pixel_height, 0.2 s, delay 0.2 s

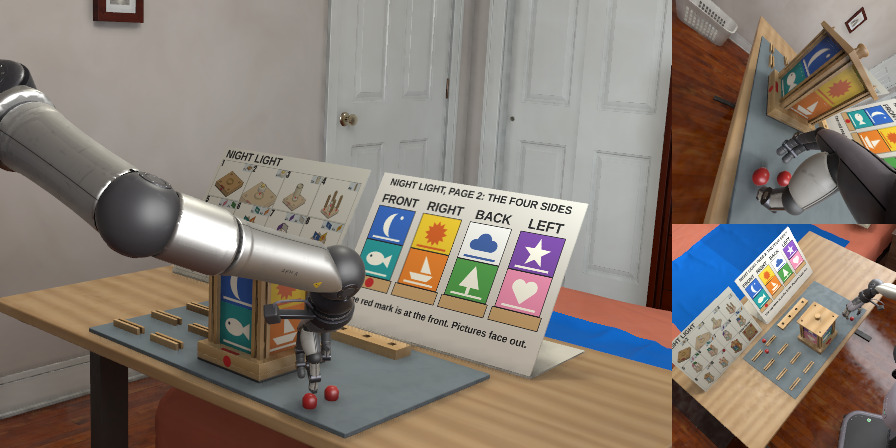R -18 474 1273, 0 100 0, -20 0 98, 43, tips 13 12 104, 20 67 105, 5 66 106, -8 33 55. Base. Camera 526, 1 20 98, 100 -4 0

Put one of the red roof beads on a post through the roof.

R309380047500500500491t500505500i500495500m500494499r500501499 B500500500
